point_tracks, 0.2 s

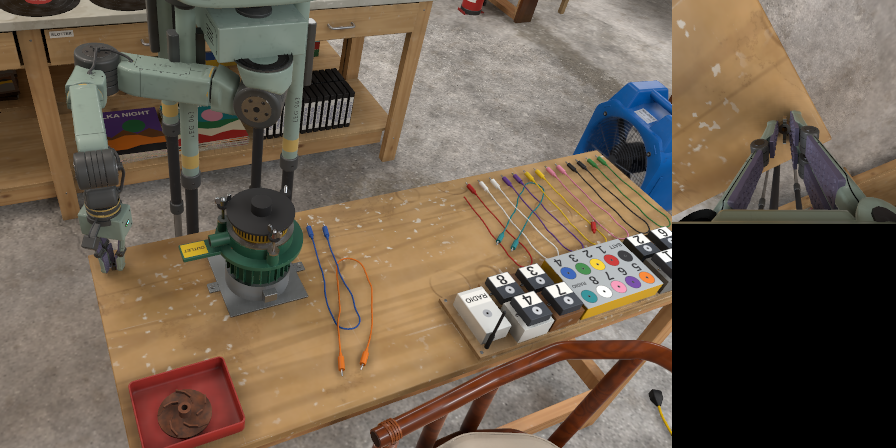R -462 77 1260, -12 72 69, -98 -17 0, 13. Base. Camera 998, 13 -72 -69
0: (104.8, 218.5, 1.178)
1: (120.5, 261.5, 1.260)
2: (104.9, 258.8, 1.260)
base: (0.000, 0.000, 0.000)

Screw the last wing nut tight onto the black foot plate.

0: (103.2, 209.8, 1.162)
1: (118.3, 253.8, 1.244)
2: (104.3, 251.3, 1.244)
